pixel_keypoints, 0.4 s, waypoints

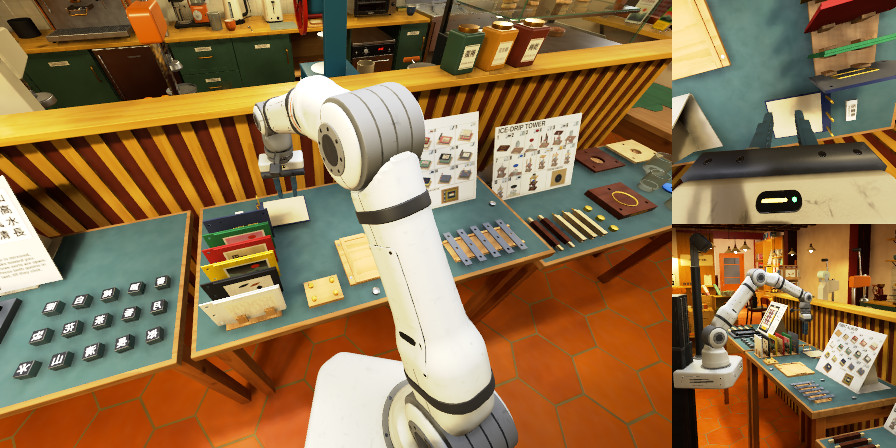R -139 -91 752, 1 66 75, -99 12 -9, 30. Base. Head 9 49. Camera 667, 0 -66 -75

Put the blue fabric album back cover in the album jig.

R409409616427454604411458601 B500500500 E500500
